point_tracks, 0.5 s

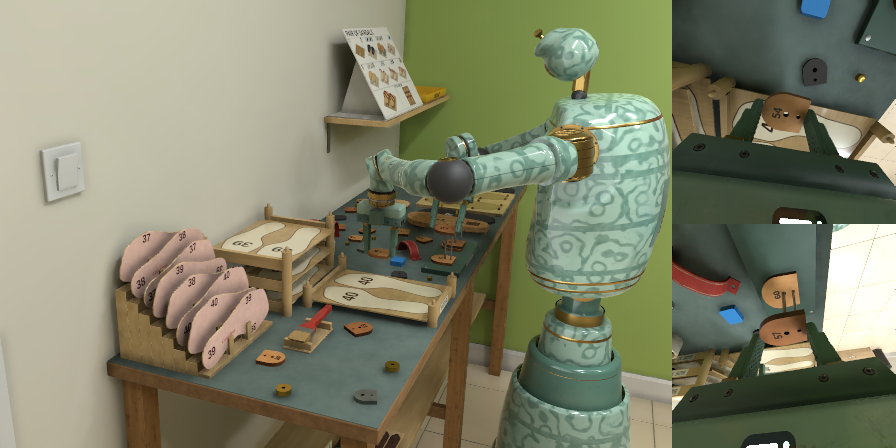R 287 5 1785, -21 98 -8, 92 17 -34, 58. L 108 65 1691, -2 95 30, 93 13 -35, 55. Base. Camera 645, 2 -95 -30
0: (453.5, 180.6, 1.794)
1: (430.1, 222.5, 1.798)
2: (459.1, 227.6, 1.772)
10: (380.7, 202.6, 1.655)
11: (393.0, 251.3, 1.678)
12: (364.5, 246.9, 1.705)
base: (0.000, 0.000, 0.000)

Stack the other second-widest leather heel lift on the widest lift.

0: (453.6, 183.2, 1.794)
1: (432.0, 225.4, 1.797)
2: (457.4, 229.9, 1.774)
10: (380.7, 202.6, 1.655)
11: (391.1, 251.0, 1.680)
12: (366.4, 247.1, 1.703)
